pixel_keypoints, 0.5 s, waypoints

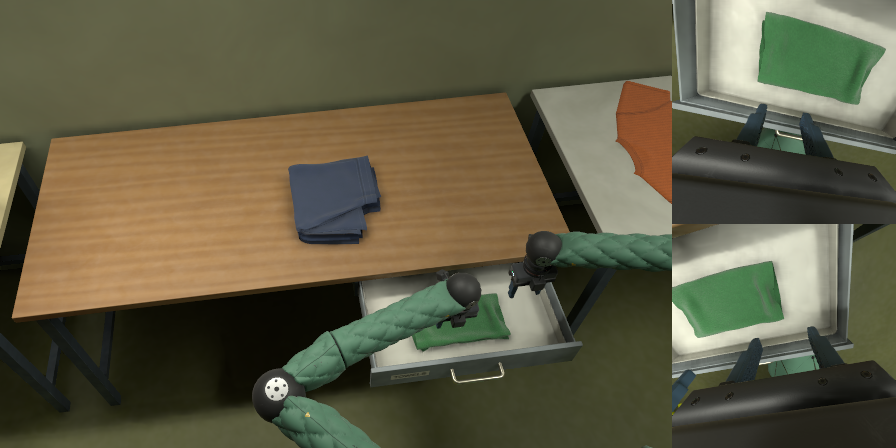R 521 186 1650, 2 60 80, 99 -13 8, 64. L 307 267 1625, 0 51 86, 99 -13 8, 47. Base. Camera 1656, -2 -60 -80

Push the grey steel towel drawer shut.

R719557486683598486729588488 L638658481639669487615674487 B500500500
